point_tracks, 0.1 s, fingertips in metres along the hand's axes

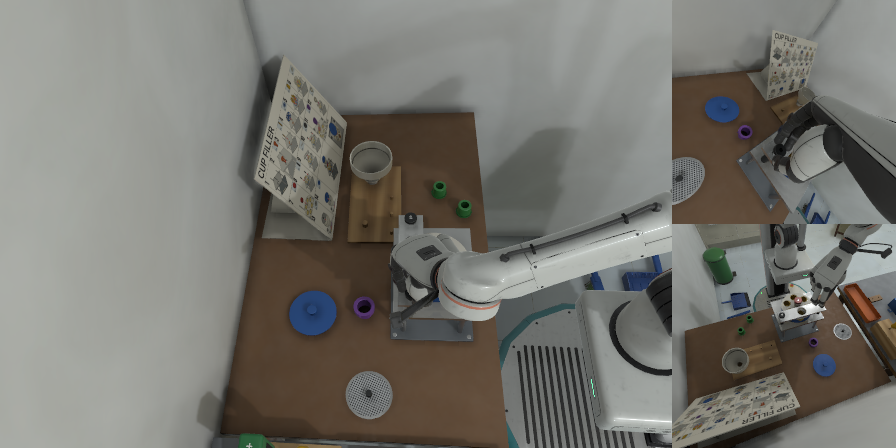R 152 135 1027, 9 55 83, -36 -76 54, 18, tips 21 47 176, 34 87 178, 8 86 177, -14 61 80, -31 59 72. Base. Camera 1173, -10 -54 -84
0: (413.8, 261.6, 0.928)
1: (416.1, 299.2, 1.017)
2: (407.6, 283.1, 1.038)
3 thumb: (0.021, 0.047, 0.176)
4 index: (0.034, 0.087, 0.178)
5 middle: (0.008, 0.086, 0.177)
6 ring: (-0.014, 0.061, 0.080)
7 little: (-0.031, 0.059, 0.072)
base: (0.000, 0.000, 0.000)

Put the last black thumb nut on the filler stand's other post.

0: (413.5, 262.7, 0.930)
1: (414.1, 297.0, 1.024)
2: (408.9, 287.1, 1.036)
3 thumb: (0.022, 0.056, 0.174)
4 index: (0.033, 0.081, 0.176)
5 middle: (0.008, 0.081, 0.175)
6 ring: (-0.014, 0.062, 0.079)
7 little: (-0.030, 0.059, 0.073)
